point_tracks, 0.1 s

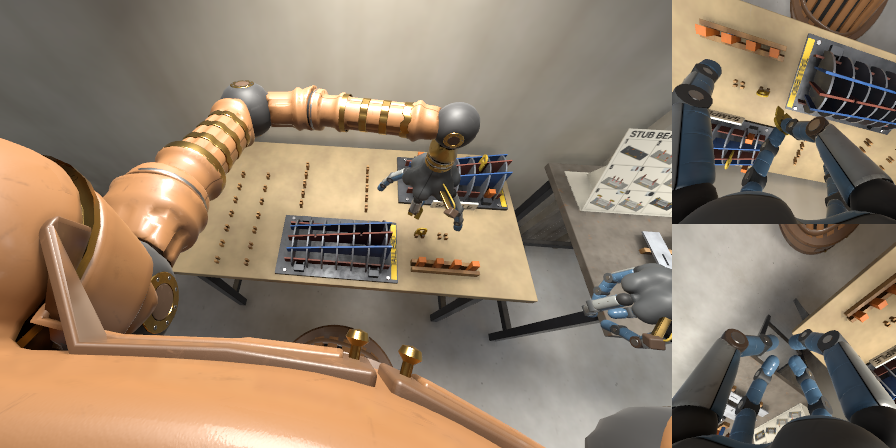R 592 194 598, 0 47 88, 6 -88 47, 28, tips 0 -24 179, 24 0 179, 0 24 179, -24 0 179. L 228 -50 756, 2 47 88, -56 74 -38, 0, tips 0 8 178, 116 0 177, 0 -10 179, -115 0 177. Base. Head 17 62. Camera 867, 0 -47 -88
0: (662.2, 299.0, 0.492)
1: (608.8, 322.9, 0.587)
2: (599.9, 300.2, 0.609)
3: (0.000, -0.024, 0.179)
4: (0.024, 0.000, 0.179)
5: (0.000, 0.024, 0.179)
6: (-0.024, 0.000, 0.179)
10: (429.4, 178.4, 0.649)
11: (415.4, 207.4, 0.752)
12: (418.6, 202.3, 0.759)
13: (0.000, 0.008, 0.178)
14: (0.116, 0.000, 0.177)
15: (0.000, -0.010, 0.179)
16: (-0.115, 0.000, 0.177)
base: (0.000, 0.000, 0.000)
head: (0.297, 1.075)

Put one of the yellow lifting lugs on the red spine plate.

0: (662.4, 299.1, 0.492)
1: (609.2, 323.1, 0.586)
2: (600.1, 300.1, 0.609)
3: (0.000, -0.025, 0.178)
10: (404.2, 179.9, 0.648)
11: (392.4, 208.7, 0.751)
12: (397.1, 204.5, 0.757)
13: (0.000, -0.019, 0.158)
15: (0.000, 0.030, 0.145)
16: (-0.116, 0.000, 0.177)
head: (0.296, 1.075)
